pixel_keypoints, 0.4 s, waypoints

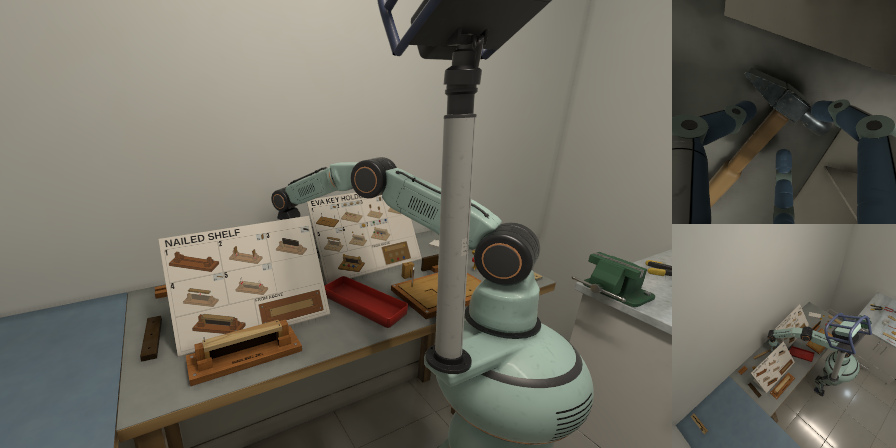R -154 150 1288, 4 93 36, 28 33 -90, 60, tips 0 -38 147, 33 19 147, -34 19 147. Base. Camera 634, 0 -94 -35

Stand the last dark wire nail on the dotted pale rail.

R437497469440540467442552473t500500500i500500500m500500500
